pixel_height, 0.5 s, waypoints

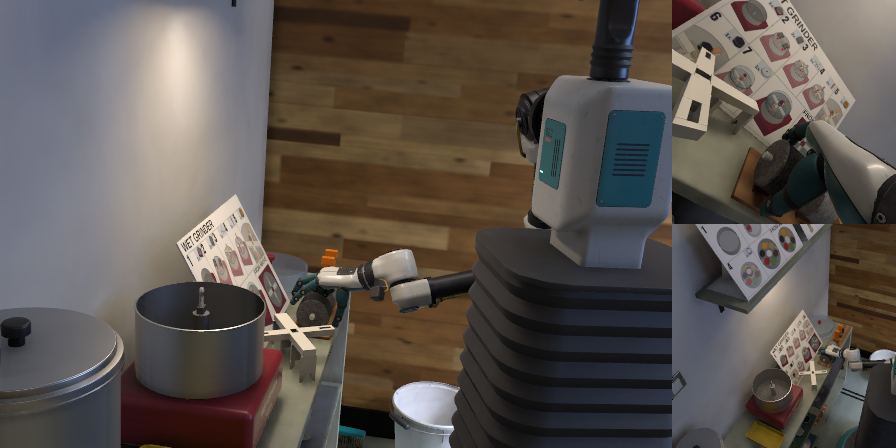R 4 639 1555, -39 89 23, -90 -42 13, 92, tips 15 -7 124, 24 100 125, 6 100 125, -10 40 67, -21 39 60. Base. Camera 692, 2 27 96, 100 -8 0

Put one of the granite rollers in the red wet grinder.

R315310052500500500488t500506500i500495500m500495500r500500500l500500500 B500500500
